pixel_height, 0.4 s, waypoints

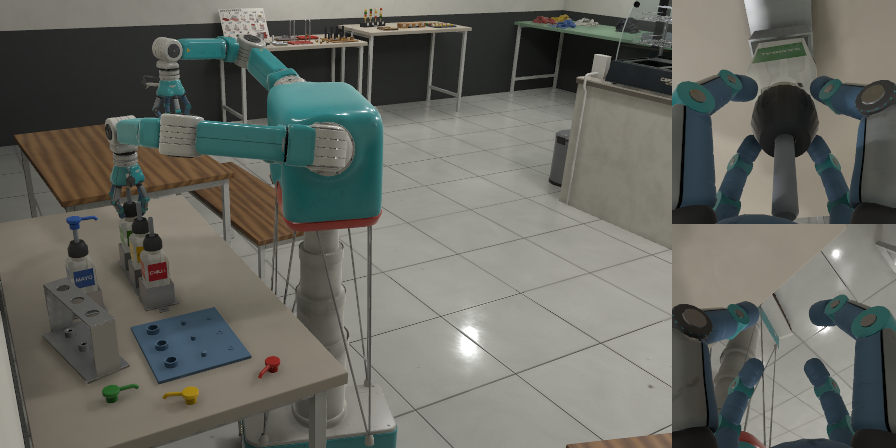R -495 528 2044, 1 100 0, 85 -1 53, 49, tips 0 -31 123, 31 0 123, 0 31 123, -31 0 123. L -525 665 1632, 0 100 -1, -39 -1 -92, 52, tips 0 32 124, 32 0 123, 0 -33 123, -32 0 123. Base. Camera 825, 1 39 92, 100 -2 0

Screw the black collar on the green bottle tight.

R172119297500500500499t500500500i500500500m500499500r501500500 L129209160500426501486t500492500i494500500m500507500r506500500 B500500500
